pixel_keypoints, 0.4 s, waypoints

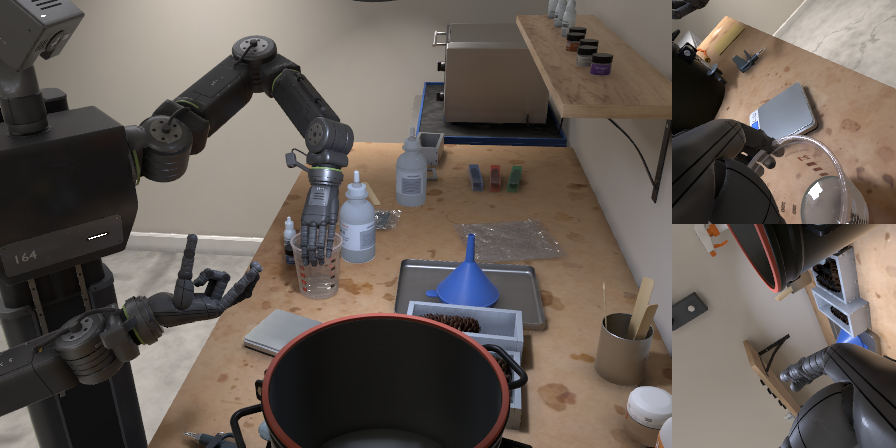R -147 43 851, 45 -89 1, 83 42 37, 79, tips 12 -7 104, 20 86 106, 6 85 105, -9 34 55, -18 32 50. L -37 41 1220, 6 84 54, 24 -53 81, 81, tips 13 14 102, 18 -88 104, 3 -85 106, -10 -84 102, -23 -81 89. Camera 1575, -3 -90 -44

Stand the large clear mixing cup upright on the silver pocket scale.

R346669500351522499421570501t500500500i500500500m500500500r500500500l501500500 L469425472482492472467533476t500475504i499511503m500507500r500500500l499497498
